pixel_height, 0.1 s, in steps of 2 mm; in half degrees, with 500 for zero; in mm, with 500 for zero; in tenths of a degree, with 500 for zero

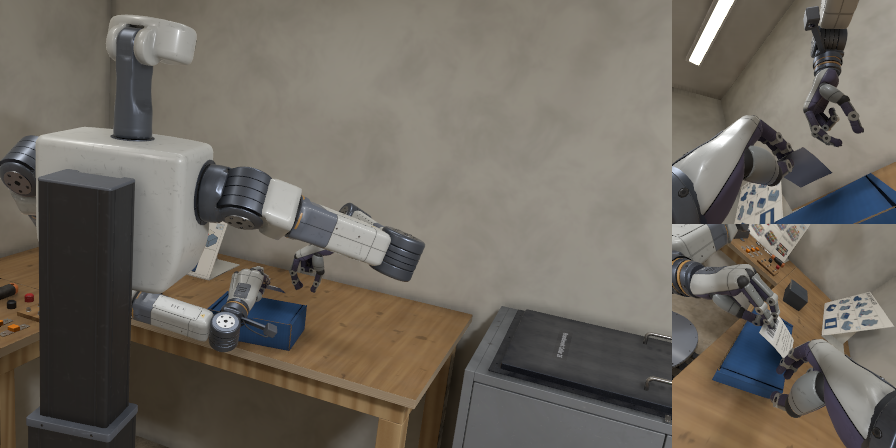R -14 631 1719, 0 100 0, -92 0 39, 26, tips 15 26 125, 23 68 126, 6 67 126, -10 40 66, -21 39 59. L -124 625 1686, 22 26 94, -6 97 -25, 0, tips 16 -40 123, 24 -51 125, 7 -52 124, -10 -43 56, -22 -42 51. Base. Camera 1630, 3 26 97, 99 -10 0

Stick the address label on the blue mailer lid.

R286284495500501500501t500500500r500500500l500500500 L261292489496500501500t500493498i499505498m499503499r500500500l501501501 B500500500
